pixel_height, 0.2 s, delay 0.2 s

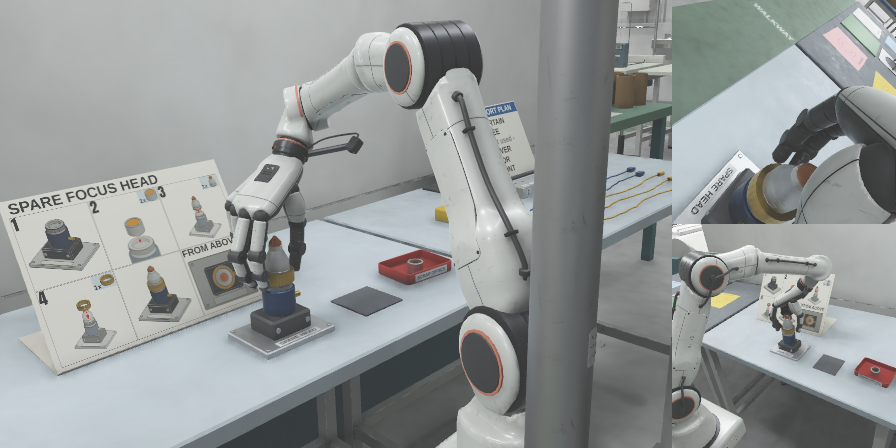R -123 421 1107, 0 100 0, -60 0 -80, 70, tips 21 21 176, 33 112 178, 9 113 178, -14 57 94, -30 56 85. Base. Camera 543, -1 30 95, 100 5 0

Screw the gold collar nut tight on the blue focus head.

R276269122499501500479t500512500i500488500m500488500r500500500l500500500 B500500500
